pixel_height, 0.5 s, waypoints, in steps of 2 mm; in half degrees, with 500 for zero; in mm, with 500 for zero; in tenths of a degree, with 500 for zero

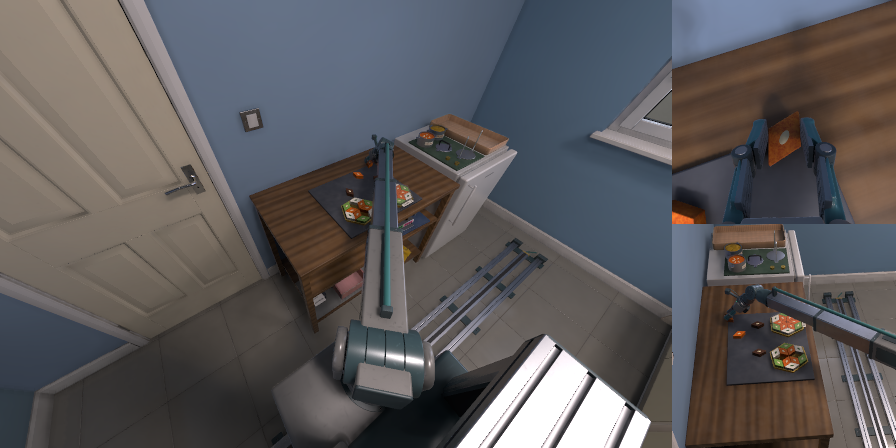R 204 759 1182, -19 75 63, 96 0 28, 35. Base. Camera 1629, 0 75 66, 100 0 0

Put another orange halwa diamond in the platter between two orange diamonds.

R368156463500483500499 B500500500
